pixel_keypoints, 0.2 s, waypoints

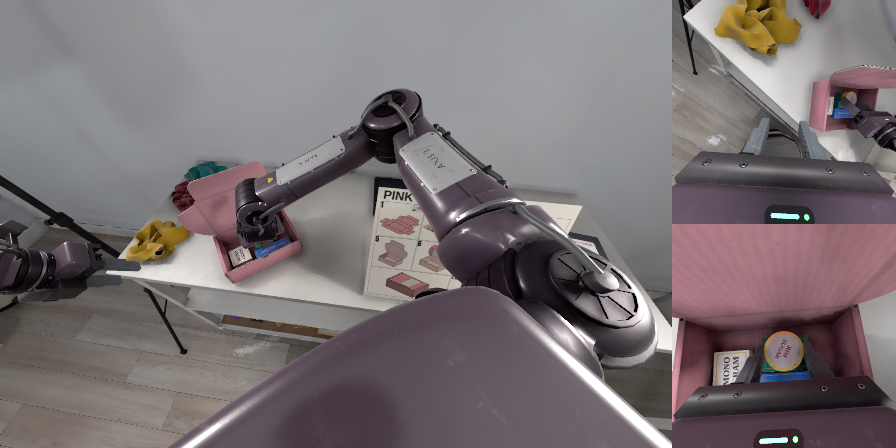R -227 34 688, -28 13 95, 86 -41 31, 52. L -454 105 478, 20 23 95, 81 -59 -2, 41. Base. Head -33 53. Camera 611, 0 -60 -80

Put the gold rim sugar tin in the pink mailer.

R424509502412524499439507504 L208568501299559501277584501 B500499500 E501500
